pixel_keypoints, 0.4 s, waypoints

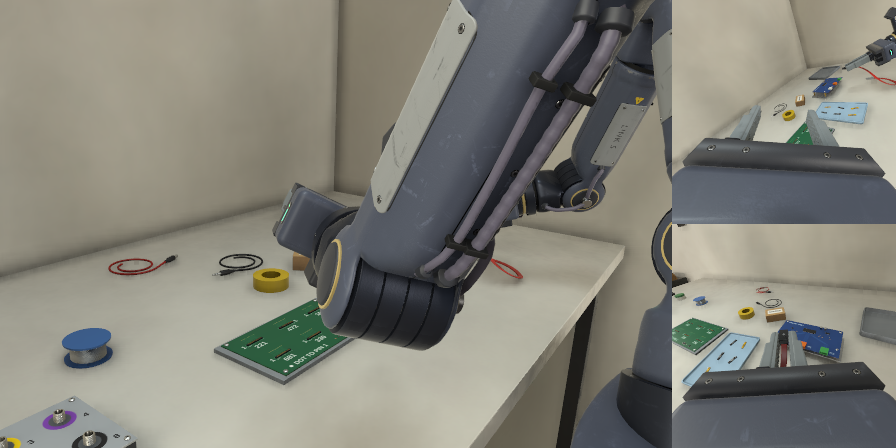R 174 -22 928, -96 18 21, 15 -27 95, 13. L -9 -7 549, -18 -20 96, 88 41 25, 66. Base. Camera 1131, 3 -96 -27

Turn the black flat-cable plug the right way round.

R676445508606472498605468485 L520526650545500609494440626 B500500500
